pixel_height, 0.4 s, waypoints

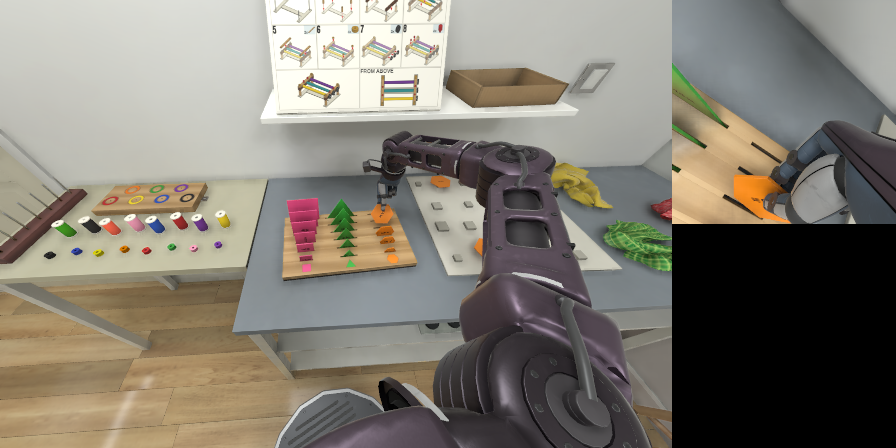R 144 476 519, 1 89 -46, 1 46 89, 0, tips 12 28 104, 20 40 105, 5 40 104, -9 35 50, -18 34 46. Base. Head -28 47. Camera 557, 0 73 68, 100 0 0

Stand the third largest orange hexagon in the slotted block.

R380206076502492500500t500505499i500500500m500498499r500500499l501500499 B500501500 E495501
